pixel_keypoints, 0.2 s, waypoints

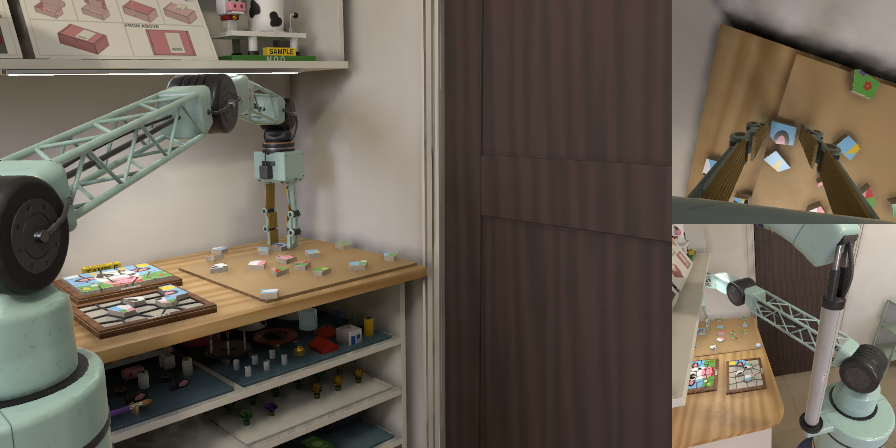R -148 37 1917, 3 98 18, 76 10 -65, 63. Base. Camera 425, -3 -98 -18

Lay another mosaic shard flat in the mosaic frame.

R444455500441517493452520507 B500500500
